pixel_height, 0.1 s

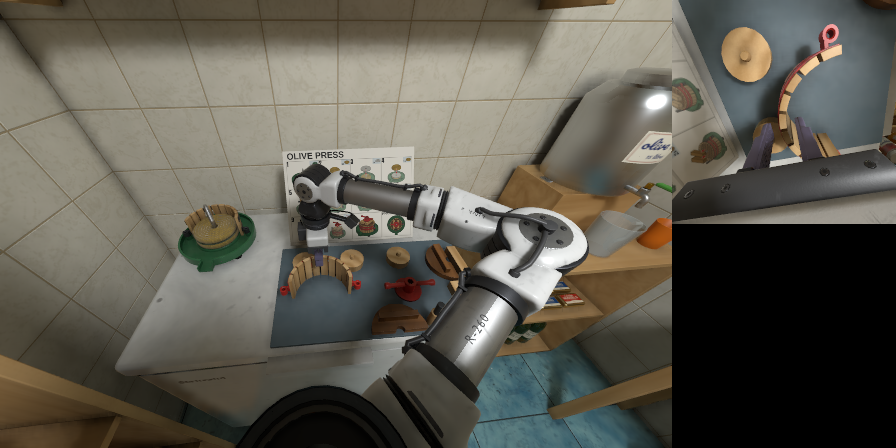R -46 462 400, 0 100 -1, 10 -1 -99, 31. Base. Head -8 41. Camera 549, 0 65 76, 100 0 0

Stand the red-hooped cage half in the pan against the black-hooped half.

R318257078500500500500
